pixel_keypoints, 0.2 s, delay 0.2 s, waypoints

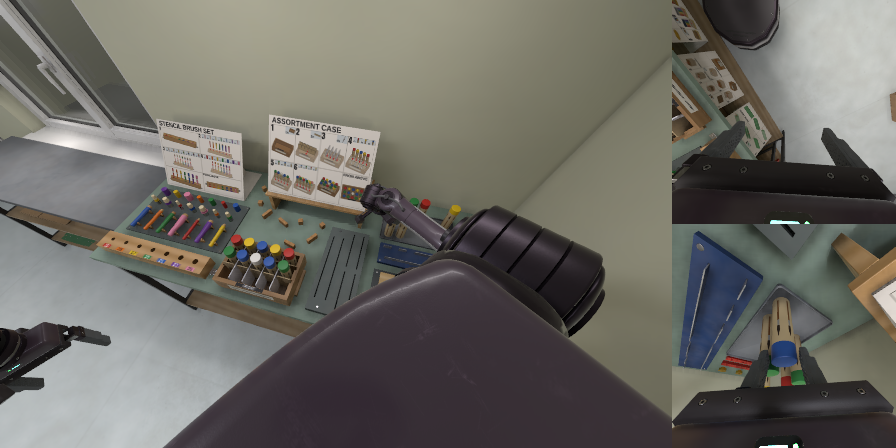R 220 -27 889, 51 27 82, -46 -72 52, 42. L -557 288 487, 0 58 81, -76 53 -38, 110. Base. Head -41 54. Camera 1633, 0 -58 -81

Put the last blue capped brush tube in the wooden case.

R545473499560495503552481496 L169693498198740499271670499 B500501500
